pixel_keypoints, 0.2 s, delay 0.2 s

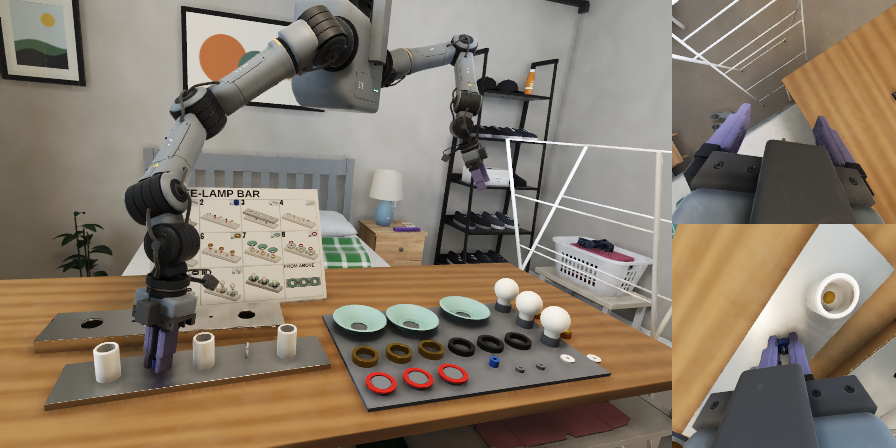R -307 237 655, -15 99 8, -91 -17 38, 16. L 517 -146 1333, 42 89 15, -44 35 -82, 91. Base. Camera 446, 8 -96 -26

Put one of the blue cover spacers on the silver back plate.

R331601500334708496313695504 L633390500 B500500500
